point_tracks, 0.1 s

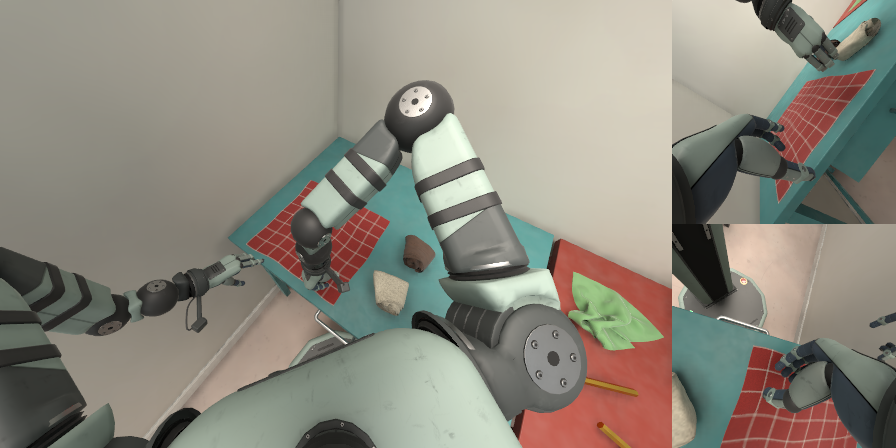R -15 150 599, 54 24 80, -76 56 34, 26, tips 12 20 104, 18 58 106, 3 59 105, -10 59 102. L -243 135 614, 23 29 93, -67 74 -7, 53, tips 19 -10 107, 19 -90 104, 4 -62 104, -10 -50 98. Base. Head -20 58. Camera 1490, 0 -53 -85
0: (299.0, 276.8, 0.502)
1: (335.8, 274.9, 0.591)
2: (322.8, 283.1, 0.606)
3: (0.012, 0.020, 0.104)
4: (0.018, 0.058, 0.106)
5: (0.003, 0.059, 0.105)
6: (-0.010, 0.059, 0.102)
10: (214.1, 267.4, 0.503)
11: (236.9, 282.4, 0.612)
12: (255.4, 262.2, 0.617)
13: (0.019, -0.010, 0.107)
14: (0.019, -0.090, 0.104)
15: (0.004, -0.062, 0.104)
16: (-0.010, -0.050, 0.098)
base: (0.000, 0.000, 0.000)
head: (-0.349, 1.012)

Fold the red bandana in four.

0: (299.1, 276.7, 0.502)
1: (335.9, 274.9, 0.591)
2: (322.8, 283.1, 0.607)
4: (0.018, 0.059, 0.105)
6: (-0.011, 0.058, 0.102)
10: (214.2, 267.4, 0.503)
11: (233.5, 286.1, 0.611)
12: (258.9, 258.3, 0.618)
13: (0.013, 0.010, 0.103)
14: (0.018, -0.089, 0.105)
15: (0.003, -0.088, 0.105)
16: (-0.011, -0.084, 0.103)
head: (-0.350, 1.012)
